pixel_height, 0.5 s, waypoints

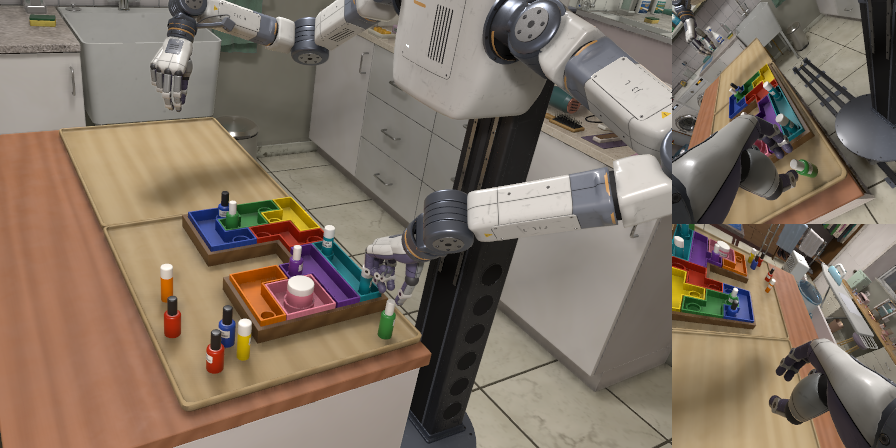R -299 517 1393, 0 100 0, -14 0 -99, 28, tips 15 25 124, 24 69 125, 6 69 125, -10 40 66, -21 39 60. L 171 612 871, 0 100 0, 49 0 -87, 24, tips 15 -28 124, 24 -66 125, 6 -66 125, -10 -40 66, -21 -39 60. Base. Camera 715, 6 49 87, 99 -12 0

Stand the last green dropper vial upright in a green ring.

R177101198500500500501t500500500i500500500m500500500r500500500l500500500 L390302076500500500499t500500500i500500500m500501500r500500499l500500500
